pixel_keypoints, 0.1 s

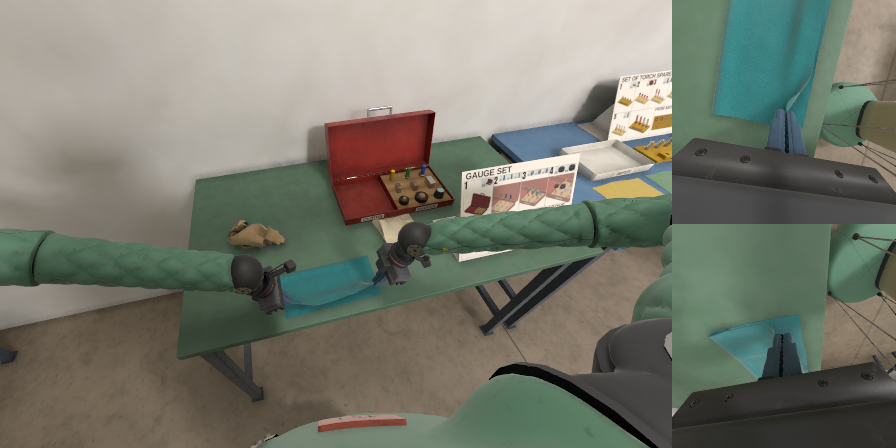R 125 172 844, -36 64 68, 25 76 -59, 2. L -139 219 804, 34 50 80, 25 77 -59, 2. Base. Head -14 49. Camera 794, 0 -65 -76

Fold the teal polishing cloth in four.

R561561496540587499541592507 L430603497452621507451615500 B500500500
